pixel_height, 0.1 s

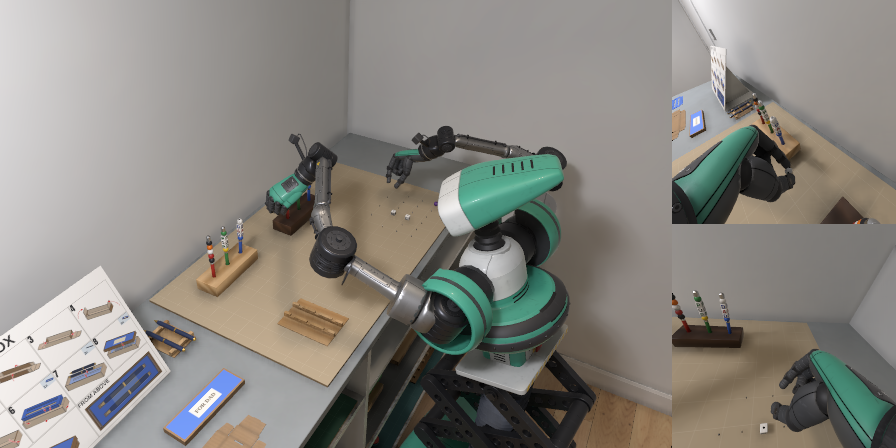R 191 979 1591, -38 88 -27, -58 0 81, 11, tips 15 29 125, 16 65 125, 6 43 74, -10 40 66, -21 39 59. L -167 943 1383, -25 92 31, 76 -1 65, 1, tips 15 -35 125, 16 -58 126, 6 -44 66, -10 -42 59, -21 -40 54. Base. Camera 1092, 0 58 81, 100 -1 0

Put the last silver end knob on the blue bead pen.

R392181114500500500501t500500500i500501500m500500500r500500500l500500500 L261208169500492500499t501494499i501506498m500500500r500500500l501500501 B500500500
